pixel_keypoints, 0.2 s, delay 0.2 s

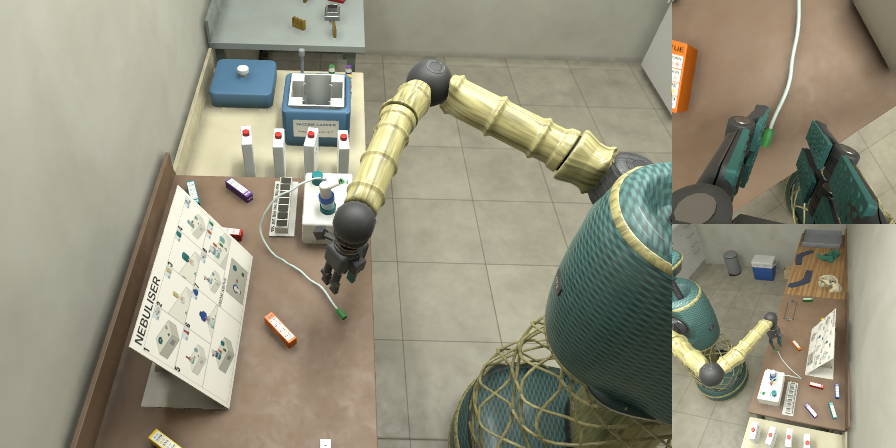R 8 124 1324, -13 55 82, 78 -46 43, 40. Base. Camera 1192, 2 -66 -75

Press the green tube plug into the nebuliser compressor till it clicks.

R502564526490619518511602516 B500500500
